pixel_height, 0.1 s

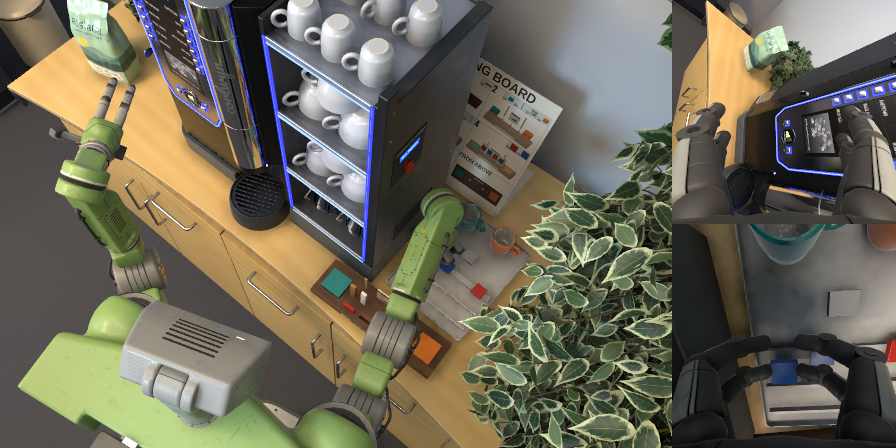R 235 1458 669, 9 99 10, 71 1 -71, 22, tips 18 -20 129, 18 18 128, -18 21 130, -18 -21 130. L -484 1053 787, -9 44 89, 46 -78 43, 126, tips 18 74 147, 18 -74 147, -18 -74 147, -18 74 147. Base. Camera 1493, -1 89 45, 100 2 0

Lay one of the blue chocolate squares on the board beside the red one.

R429253055511500492496t500502500i500497499m500494497r500506497 L111116440500500500500 B500500500
